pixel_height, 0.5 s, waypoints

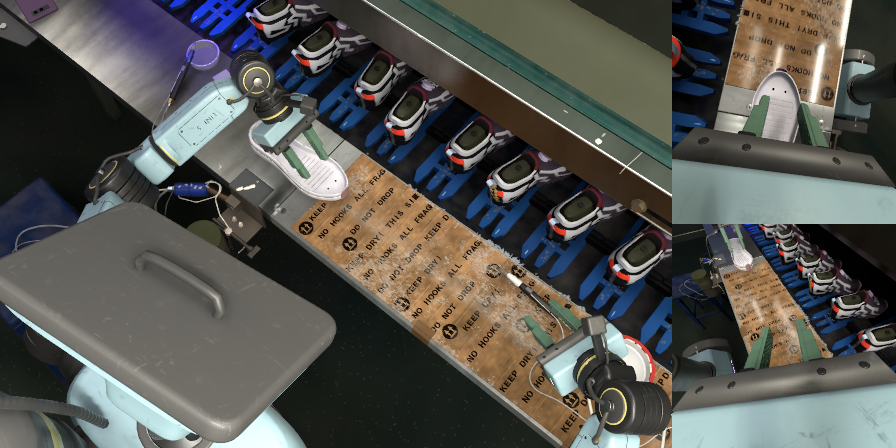R 257 1132 387, -35 53 77, 85 -17 50, 34. L -104 1255 734, 44 82 -38, -66 0 -75, 40. Camera 1322, -4 90 44, 100 5 0

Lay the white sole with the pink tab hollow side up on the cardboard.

R544316190 L271127071500499500549
